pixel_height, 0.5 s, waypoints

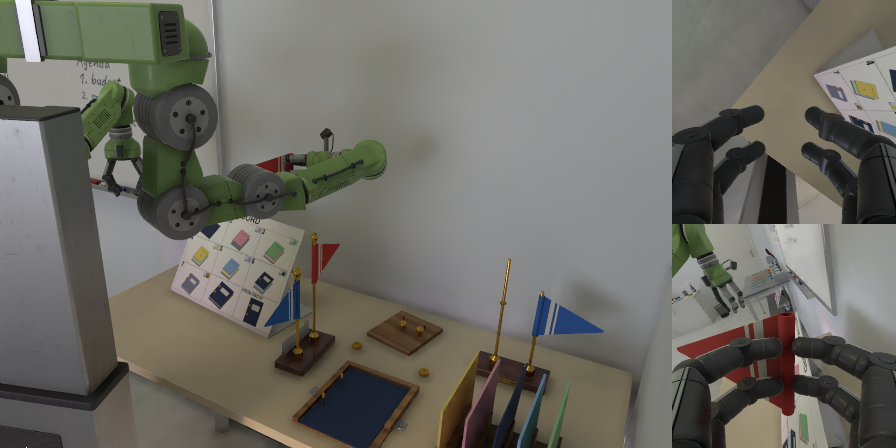R -114 388 1376, -79 26 56, 62 28 73, 7, tips 19 -8 130, 18 14 130, -18 14 131, -18 -9 130. L -579 481 1474, 0 100 0, 98 0 18, 34, tips 18 25 147, 18 -25 146, -18 -25 146, -18 25 146. Base. Camera 815, 1 36 93, 100 -2 0

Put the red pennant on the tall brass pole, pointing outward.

R342182408528556491493t500504498i500494497m500493497r500507496 L127188334500500500501i500500501m500500501r500501501 B500500500
